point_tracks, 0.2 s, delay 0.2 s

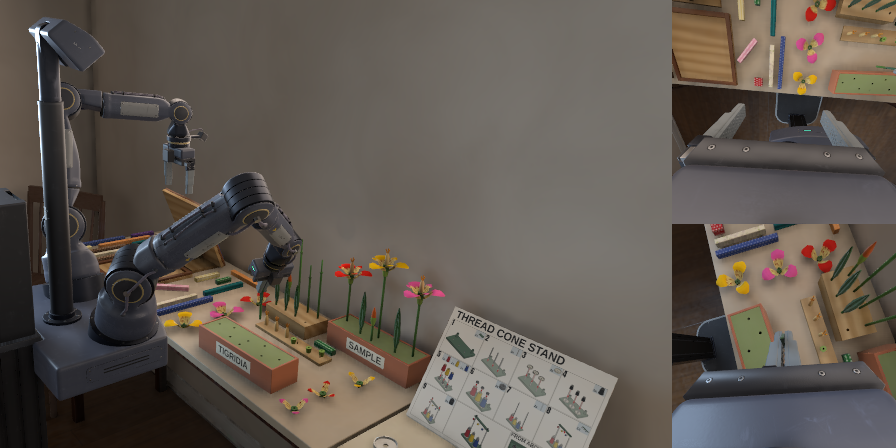R -211 180 1772, -36 63 69, 85 -10 52, 2. L -477 -117 1894, -8 95 30, 69 27 -67, 110. Base. Camera 925, 8 -95 -30
0: (272.8, 261.9, 1.689)
1: (257.1, 287.1, 1.767)
2: (264.2, 285.9, 1.778)
10: (177.9, 145.2, 1.858)
11: (189.0, 189.3, 1.851)
12: (166.8, 179.5, 1.938)
base: (0.000, 0.000, 0.000)

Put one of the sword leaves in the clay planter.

0: (251.5, 271.8, 1.657)
1: (232.6, 298.4, 1.724)
2: (238.6, 296.6, 1.738)
10: (177.8, 145.2, 1.858)
11: (189.0, 189.3, 1.851)
12: (166.7, 179.5, 1.938)
